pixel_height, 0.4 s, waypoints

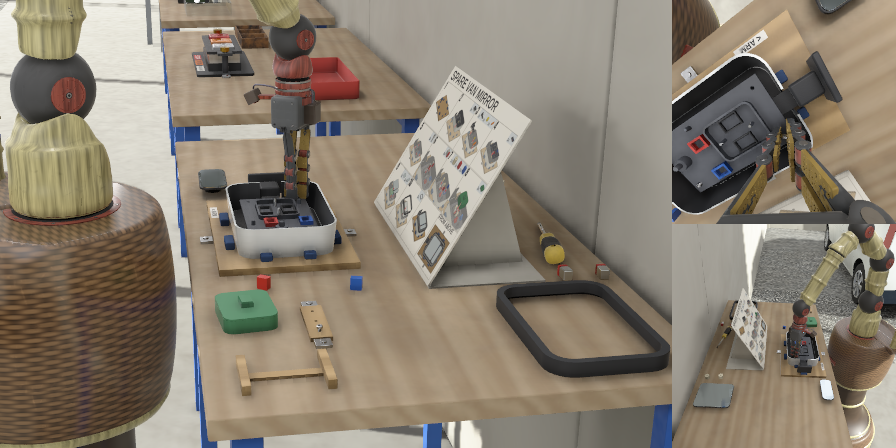R -73 599 1890, 0 100 -1, 34 1 94, 8. Base. Camera 658, 0 33 94, 100 -1 0

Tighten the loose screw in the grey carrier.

R296188059501612500498 B500500500
